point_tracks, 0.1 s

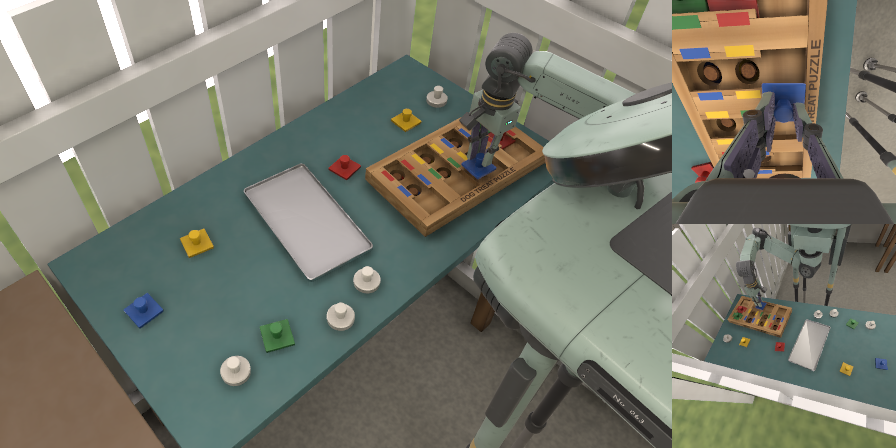R 317 -151 1283, -1 63 78, 55 65 -53, 22. Base. Camera 996, 0 -63 -78
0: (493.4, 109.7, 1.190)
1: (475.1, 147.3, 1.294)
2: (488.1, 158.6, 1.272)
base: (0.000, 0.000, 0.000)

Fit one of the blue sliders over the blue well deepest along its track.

0: (504.1, 106.7, 1.204)
1: (486.1, 144.8, 1.307)
2: (497.8, 154.2, 1.289)
